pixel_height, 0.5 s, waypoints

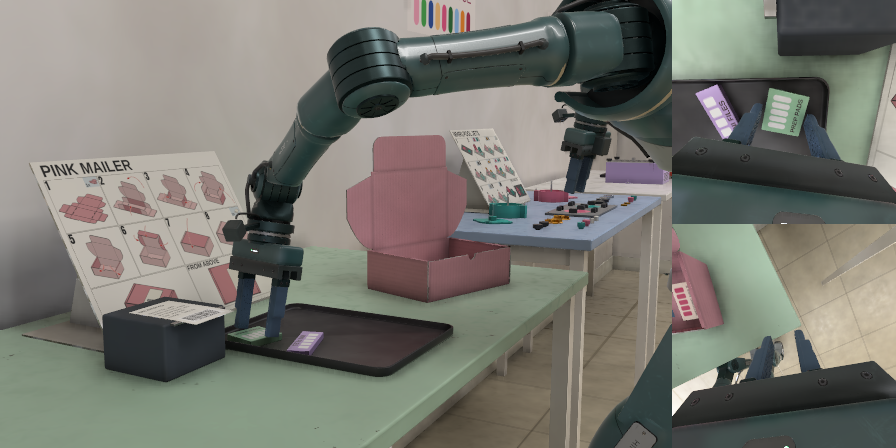R 495 144 1577, -15 98 15, 71 1 70, 30. L -117 298 1086, -14 98 -15, -71 0 70, 59. Base. Camera 326, 0 14 99, 100 1 0

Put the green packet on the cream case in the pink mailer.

R574186182501500500500 L256331017500501500489 B500500500
